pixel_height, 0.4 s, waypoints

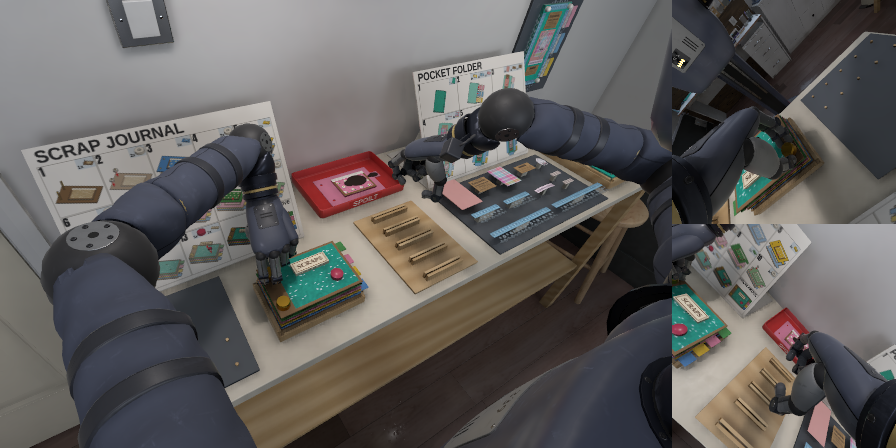R 173 426 542, 0 100 0, -71 1 70, 24, tips 17 20 106, 17 74 108, 7 44 74, -10 40 66, -22 39 60. L -95 518 411, 2 100 0, -36 1 93, 17, tips 15 -29 125, 24 -62 125, 6 -61 125, -10 -42 57, -22 -41 52. Base. Camera 598, 4 69 72, 100 -6 0

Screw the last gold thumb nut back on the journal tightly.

R412191172500500500501i500500500m500500500r500500500l501500500 L266270082500561501485t499489497i499504499m501502499r499498499l500500500 B500500500
